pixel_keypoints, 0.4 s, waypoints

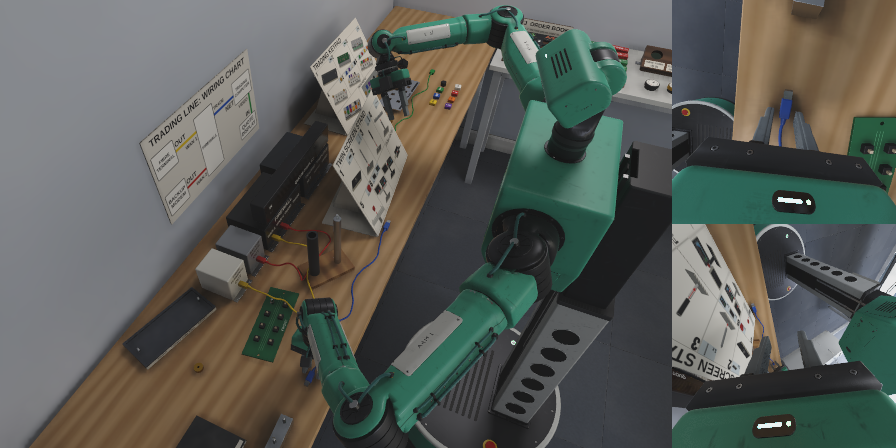R 188 -331 1458, 27 95 18, 82 -13 -55, 40. L -60 376 1240, -10 81 58, -91 -31 28, 30. Base. Camera 1192, -1 -66 -75

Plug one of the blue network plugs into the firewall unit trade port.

R551276500 L479671502467712502484723502
